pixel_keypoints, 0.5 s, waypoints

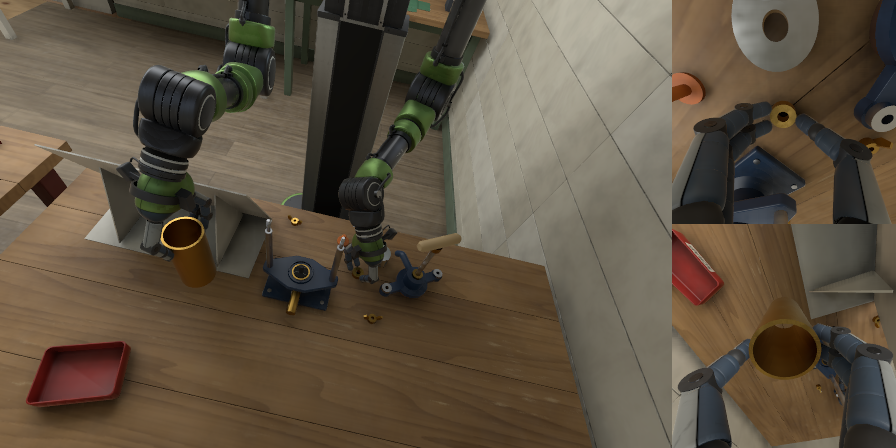R -267 22 563, -14 60 79, 38 -70 60, 61, tips 0 -40 145, 12 38 146, -12 39 147. L 59 121 834, -14 60 79, 51 72 -46, 25, tips 0 22 145, 12 -22 146, -12 -20 146. Base. Camera 742, 14 -60 -79

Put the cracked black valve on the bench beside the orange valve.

R328445497334537506359496490t500527494i500477496m500477495 L483478406483539413472513422t500506500i500495500m500493500 B500500500
